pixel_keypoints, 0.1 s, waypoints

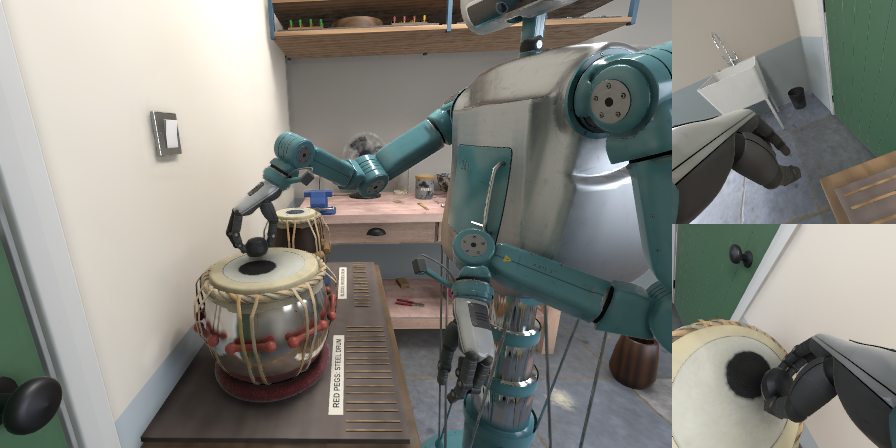R -175 44 709, 4 96 28, -93 14 -35, 41, tips 14 18 124, 21 74 125, 4 74 125. L 176 253 509, -31 92 22, -11 -27 96, 11, tips 15 -29 125, 15 -65 126, 6 -44 74. Base. Camera 526, -3 -96 -27

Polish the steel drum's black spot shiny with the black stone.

R409464448426545450404552450t506541486i499473492m500485495 L642641499606729496614748505t500500500i499501499m500500500 B500501500
